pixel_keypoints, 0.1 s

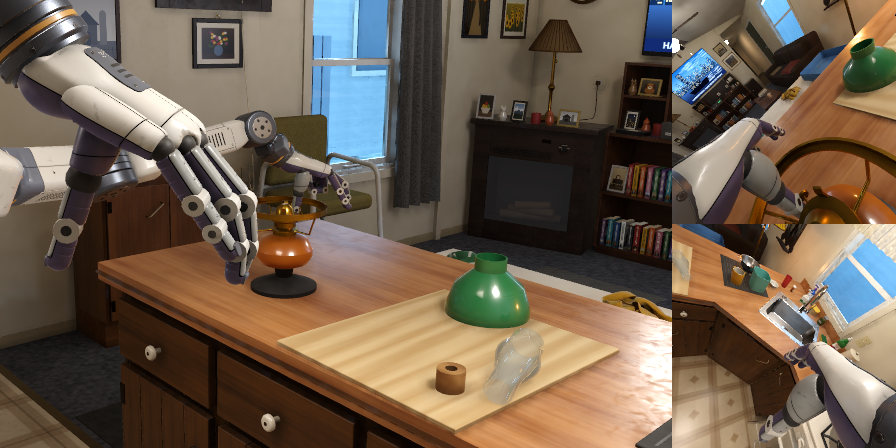R -123 20 527, -3 97 25, 100 3 3, 96, tips 15 -12 123, 21 106 124, 4 106 125, -13 107 122, -28 104 102. L -31 -29 1662, 16 94 31, -91 27 -33, 96, tips 14 14 122, 24 -104 125, 6 -107 126, -10 -40 66, -22 -39 59. Base. Camera 1449, 3 -97 -25

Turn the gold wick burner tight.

R308270498225542499400549499 L486398487468492486519472487t500497501i500498500m500500500r500500500l501500500 B500500500
